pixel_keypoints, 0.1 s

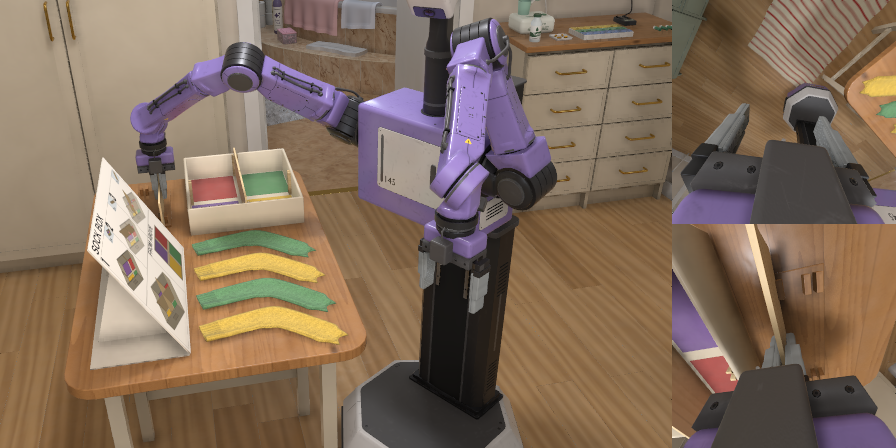R -469 -83 1934, 2 87 48, -98 12 -18, 9. L 195 115 1229, 1 88 48, -71 -33 63, 94. Base. Camera 917, -1 -88 -48

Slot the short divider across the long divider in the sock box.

R318377493327439493320441494 L618507500
